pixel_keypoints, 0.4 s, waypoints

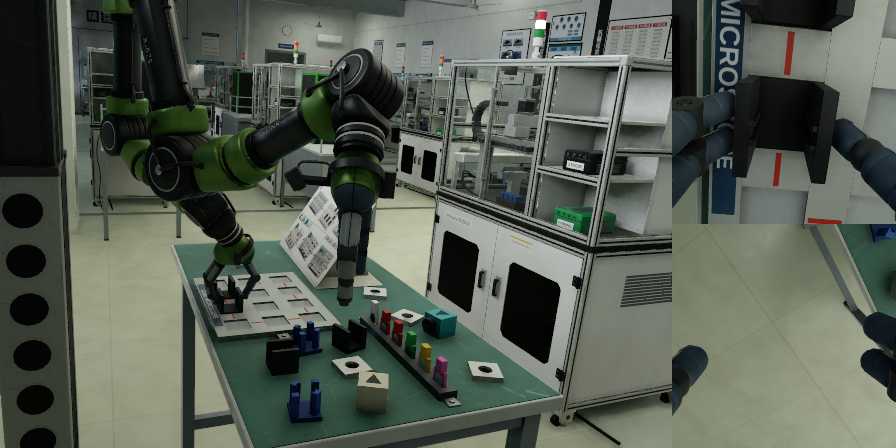R 15 63 689, -7 97 24, 9 -24 97, 90, tips 0 -54 146, 12 53 147, -12 53 147. L -244 162 1298, -15 90 42, 92 -2 39, 51, tips 0 34 146, 12 -34 147, -12 -34 147. Base. Camera 530, 7 -97 -24

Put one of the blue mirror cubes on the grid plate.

R519432500508600497514554503t500500500i500500500m500500500 L398523495416589499374594491t500515500i500486500m500486500 B500500500
